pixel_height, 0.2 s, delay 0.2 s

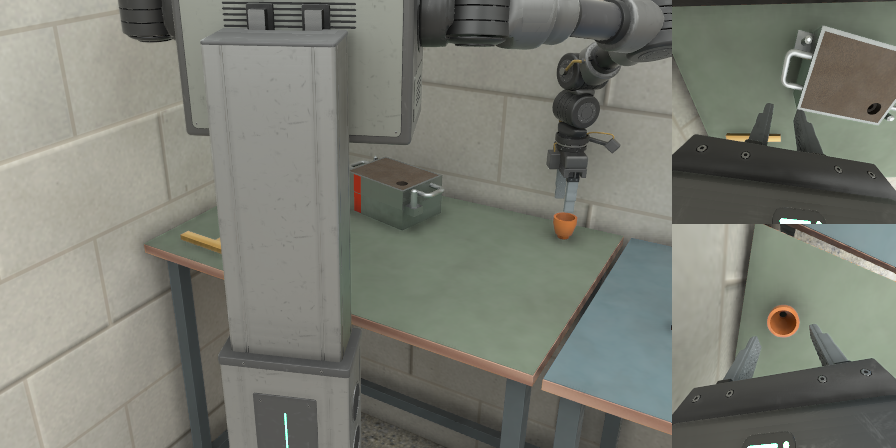R 493 639 1444, 0 100 -1, -4 -1 -100, 69. L 6 551 1673, 1 100 0, 67 0 -74, 30. Base. Camera 732, -1 43 90, 100 2 0

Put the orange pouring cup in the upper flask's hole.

R566202086501502500500 L342133181 B500500500
